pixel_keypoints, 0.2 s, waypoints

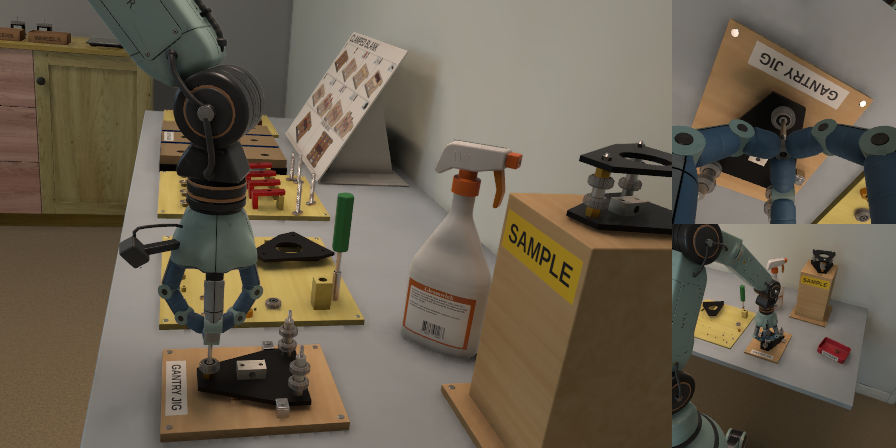R -138 120 716, -11 93 34, -20 -36 91, 6, tips 0 -12 132, 9 5 132, -10 5 132. Base. Camera 440, 10 -93 -34

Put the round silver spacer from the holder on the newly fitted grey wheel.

R379514501375672505374658498t500504498i492496494m508496494 B500500500
